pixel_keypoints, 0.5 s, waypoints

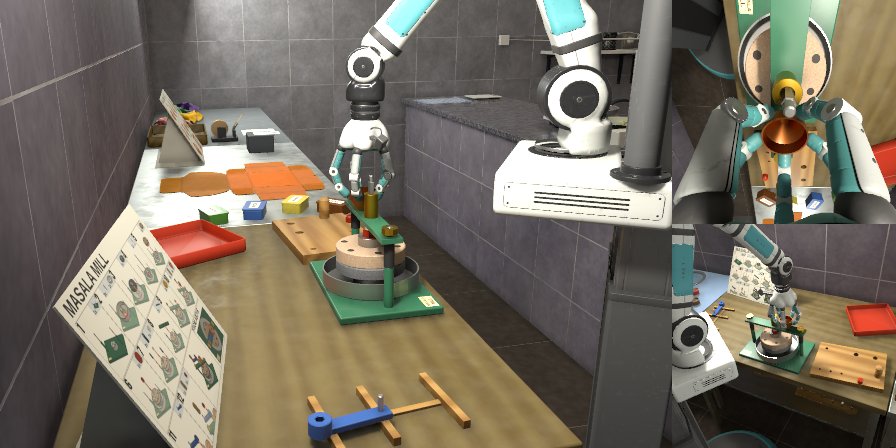R 58 -68 1308, 0 95 30, -79 -18 59, 55, tips 0 -33 147, 33 -10 146, 21 30 147, -21 30 147, -33 -11 147. Base. Camera 1375, -1 -95 -30

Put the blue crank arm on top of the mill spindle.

R528347495545438492511429498t500491499i506497500m503504500r497503499l493498500 B500500500
